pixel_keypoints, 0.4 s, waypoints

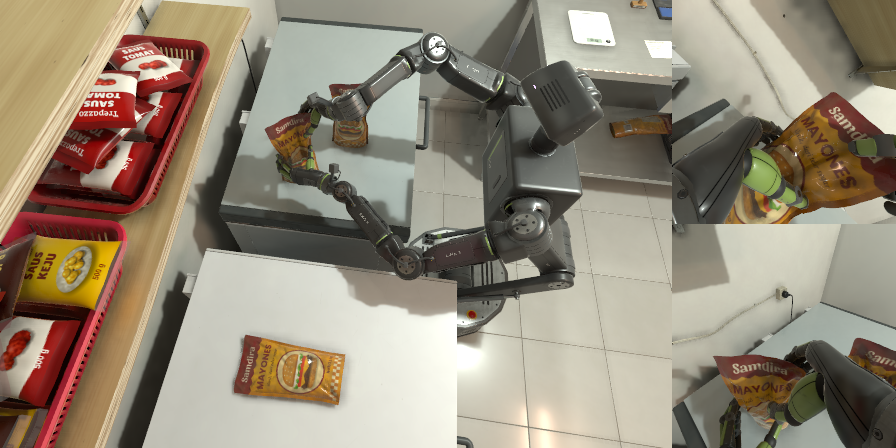R -98 -302 1199, -52 51 68, -25 -85 45, 52, tips 15 14 124, 21 80 125, 4 80 125, -12 81 122, -28 83 109. L -135 -231 1275, -32 -82 48, 95 -31 10, 92, tips 16 7 125, 21 -101 125, 4 -99 125, -12 -102 121, -27 -101 104. Camera 1177, -1 -46 -89

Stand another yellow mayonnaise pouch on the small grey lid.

R487310500470367498465338502t500500500i500500500m500500500r500500500l500500500 L468435500475386501441402500t498506498i500497499m500494500r500496500l499497498
